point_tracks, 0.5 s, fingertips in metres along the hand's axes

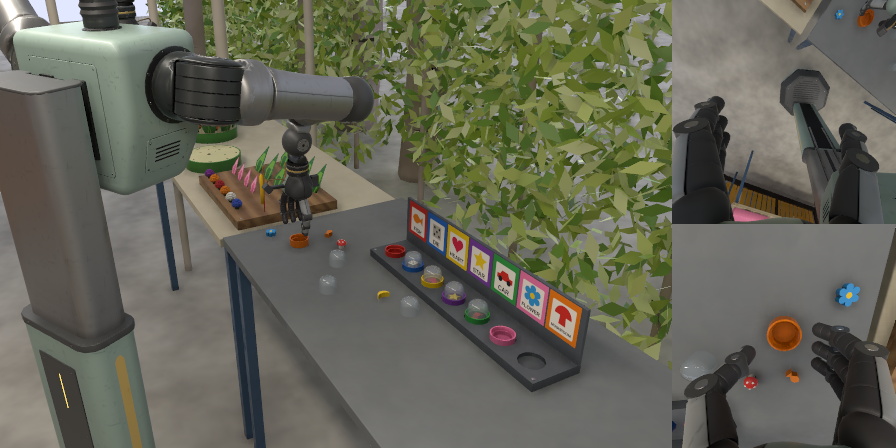R -101 -3 1681, -1 89 46, -43 -41 80, 65, tips 0 -43 145, 23 40 146, 0 40 146, -23 40 146. L -490 -344 1501, 2 91 42, 83 22 -52, 126, tips 0 76 145, 23 -74 147, 0 -74 147, -23 -74 147. Base. Camera 780, -2 -90 -43
0: (296.9, 181.3, 1.626)
1: (304.1, 228.7, 1.647)
2: (292.0, 215.7, 1.715)
3 thumb: (0.000, -0.043, 0.145)
4 index: (0.023, 0.040, 0.146)
5 middle: (0.000, 0.040, 0.146)
6 ring: (-0.023, 0.040, 0.146)
10: (124.3, 29.1, 1.451)
11: (152.9, 83.6, 1.463)
12: (113.0, 77.8, 1.539)
13 thumb: (0.000, 0.076, 0.145)
14 index: (0.023, -0.074, 0.147)
15 middle: (0.000, -0.074, 0.147)
16 ring: (-0.023, -0.074, 0.147)
base: (0.000, 0.000, 0.000)

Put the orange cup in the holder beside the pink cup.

0: (296.8, 183.7, 1.630)
1: (303.9, 231.0, 1.650)
2: (291.9, 217.9, 1.719)
4 index: (0.023, 0.041, 0.146)
5 middle: (0.000, 0.040, 0.147)
10: (124.4, 29.1, 1.450)
11: (153.0, 83.6, 1.463)
12: (113.1, 77.7, 1.538)
